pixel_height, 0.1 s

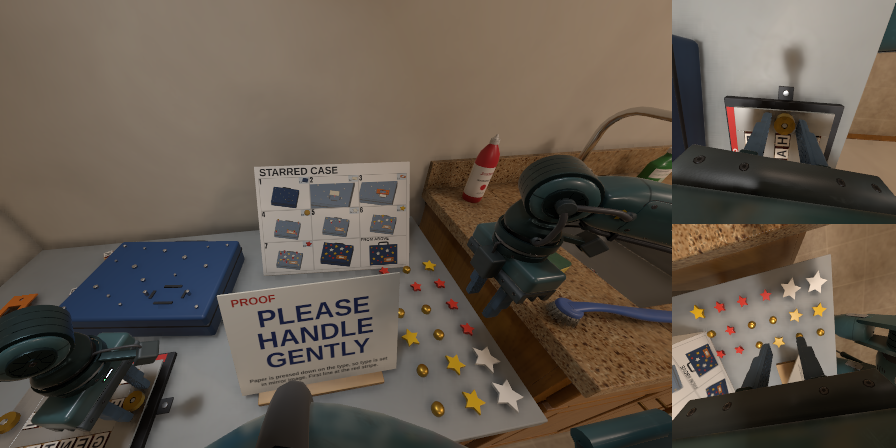R 244 342 230, 0 100 0, 15 0 -99, 35. L -345 481 128, 1 100 0, 0 0 -100, 35. Base. Camera 537, 0 62 78, 100 0 0

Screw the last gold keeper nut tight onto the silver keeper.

L131398055500501500480 B500500500
